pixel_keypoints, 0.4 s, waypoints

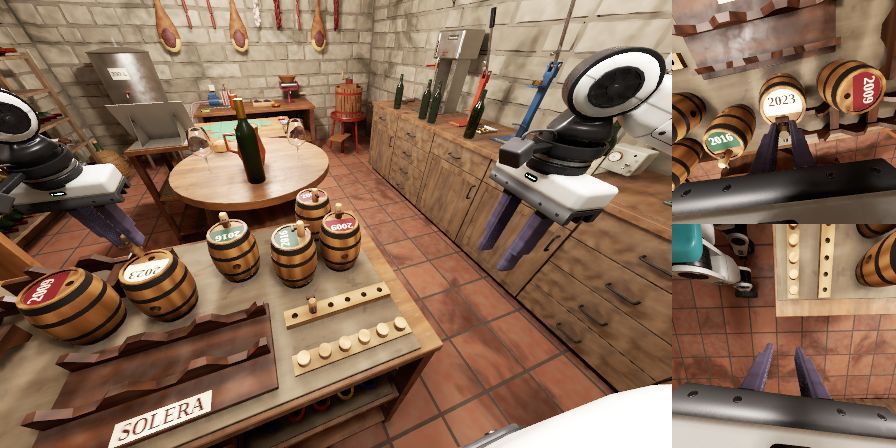R 286 53 399, 0 78 63, -16 -62 77, 38. L -427 33 463, -6 63 77, -96 17 -22, 19. Base. Head -19 39. Camera 561, 0 -78 -63

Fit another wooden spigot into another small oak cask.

R694456502671561501647526501 L253462530292524528303522519 B500500500
